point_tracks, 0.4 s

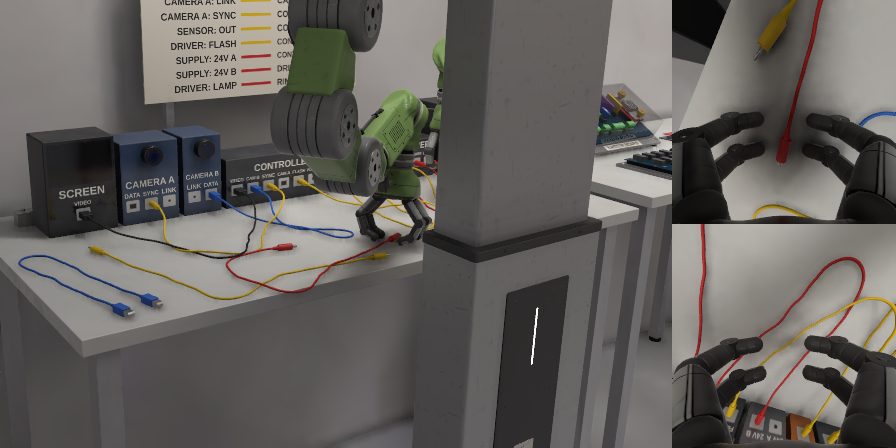R 250 -125 1989, -2 95 30, -48 25 -84, 40, tips 18 -28 131, 18 28 130, -18 28 131, -18 -28 131. L 107 37 1705, -8 98 17, -91 -15 39, 41, tips 18 29 131, 18 -28 130, -18 -28 130, -18 28 130. Base. Camera 551, 2 -95 -30
0: (448.1, 116.0, 1.953)
1: (449.6, 165.4, 2.015)
2: (439.7, 170.7, 1.964)
3: (0.018, -0.028, 0.131)
4: (0.018, 0.028, 0.130)
5: (-0.018, 0.028, 0.131)
6: (-0.018, -0.028, 0.131)
10: (395.6, 181.2, 1.684)
11: (375.3, 239.6, 1.717)
12: (404.3, 244.4, 1.693)
13: (0.018, 0.029, 0.131)
14: (0.018, -0.028, 0.130)
15: (-0.018, -0.028, 0.130)
16: (-0.018, 0.028, 0.130)
base: (0.000, 0.000, 0.000)

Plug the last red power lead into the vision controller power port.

0: (448.0, 115.9, 1.953)
1: (449.6, 165.4, 2.015)
2: (439.6, 170.7, 1.964)
10: (395.6, 181.2, 1.684)
11: (375.7, 239.7, 1.716)
12: (404.0, 244.3, 1.693)
13: (0.018, 0.028, 0.131)
14: (0.018, -0.027, 0.130)
15: (-0.018, -0.029, 0.130)
